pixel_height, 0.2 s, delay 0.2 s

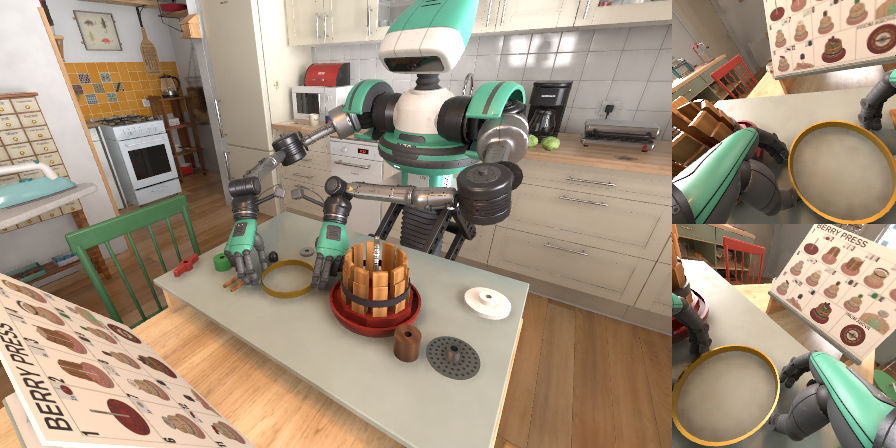R -202 462 647, 25 97 -5, -23 0 -97, 41, tips 14 19 124, 24 75 125, 6 75 126, -10 40 66, -21 39 59. L -56 465 632, -25 97 -1, -5 0 100, 42, tips 13 -19 125, 23 -75 126, 7 -76 127, -10 -40 66, -21 -39 60. Base. Camera 595, -1 45 89, 100 3 0

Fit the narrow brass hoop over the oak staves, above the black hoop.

R260250198499508499499t503500500i501498500m501500500r500500500l500500500 L318255194500508501498t505499500i501501500m499501499r500500500l500500500 B500500500
